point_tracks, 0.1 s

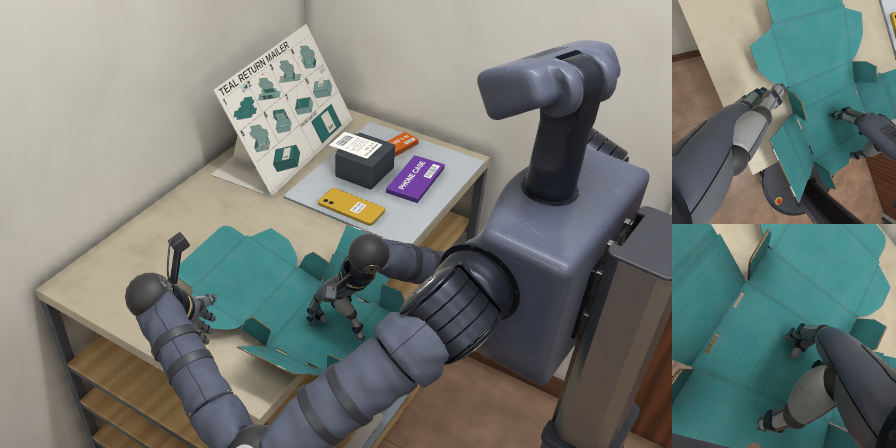R 8 209 1527, 20 85 49, -78 -17 61, 93, tips 15 -4 124, 26 113 120, 6 95 124, -10 40 66, -21 39 60. L -172 180 1351, 85 33 41, 48 -17 -86, 30, tips 56 -104 75, 27 -143 97, 4 -153 102, -18 -145 97, -40 -123 85. Base. Camera 1980, 0 -77 -64
0: (326.6, 278.4, 1.467)
1: (361.1, 333.8, 1.492)
2: (317.5, 319.7, 1.561)
3: (0.015, -0.004, 0.124)
4: (0.026, 0.113, 0.120)
5: (0.006, 0.095, 0.124)
6: (-0.010, 0.040, 0.066)
7: (-0.021, 0.039, 0.060)
10: (176.0, 304.6, 1.302)
11: (244.2, 322.7, 1.329)
12: (233.9, 324.4, 1.372)
13: (0.056, -0.104, 0.075)
14: (0.027, -0.143, 0.097)
15: (0.004, -0.153, 0.102)
16: (-0.018, -0.145, 0.097)
17: (-0.040, -0.123, 0.085)
base: (0.000, 0.000, 0.000)

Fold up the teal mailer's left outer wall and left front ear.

0: (326.6, 282.4, 1.476)
1: (362.6, 337.1, 1.499)
2: (318.2, 323.4, 1.570)
3: (0.015, -0.012, 0.123)
4: (0.025, 0.125, 0.114)
5: (0.006, 0.131, 0.117)
7: (-0.021, 0.039, 0.059)
10: (195.0, 310.3, 1.275)
11: (253.2, 348.5, 1.310)
12: (243.2, 339.6, 1.353)
